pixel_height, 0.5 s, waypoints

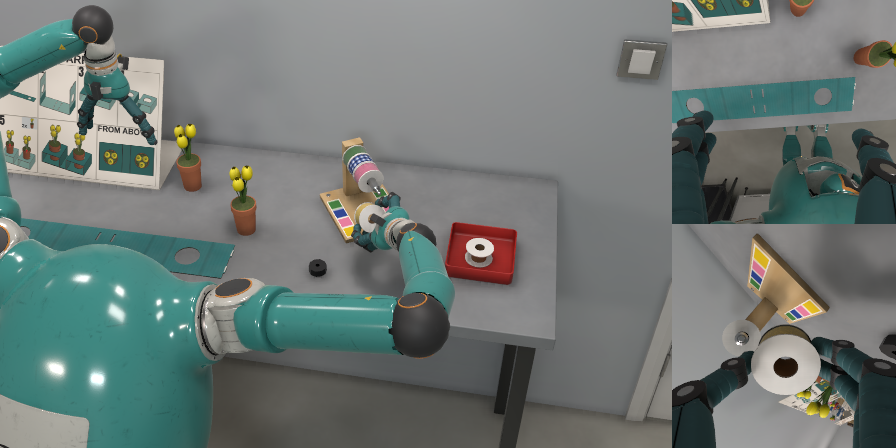R 47 1154 1321, -31 46 83, -55 63 -55, 49, tips 0 -33 145, 12 33 147, -12 33 147. L -457 983 1397, 0 100 0, 95 0 -32, 126, tips 0 75 145, 12 -74 147, -12 -74 147. Base. Camera 1272, -1 66 75, 100 2 0

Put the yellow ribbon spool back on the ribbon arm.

R380210123534500513486t500516496i500488498m500488498 L117131289 B500501500
